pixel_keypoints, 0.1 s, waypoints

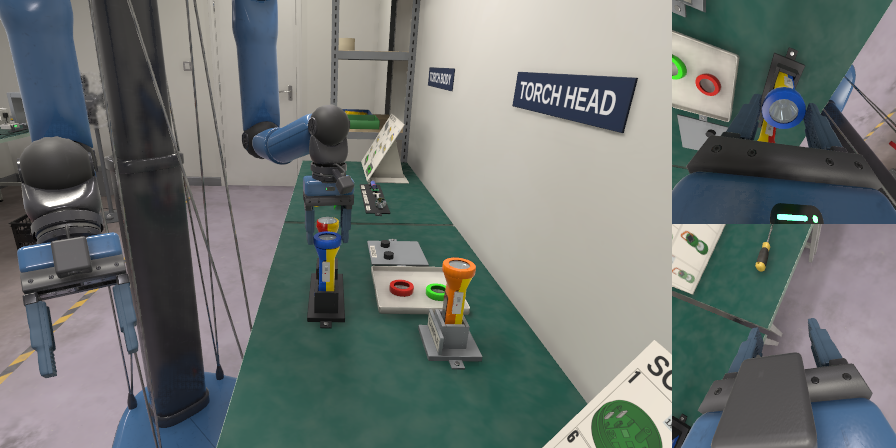R -259 136 447, 33 91 -27, -85 17 -49, 66. L -17 25 868, -2 94 35, -98 4 -17, 61. Base. Camera 511, 2 -93 -36

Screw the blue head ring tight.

R237534500 L491432499472518501509515499 B500500499
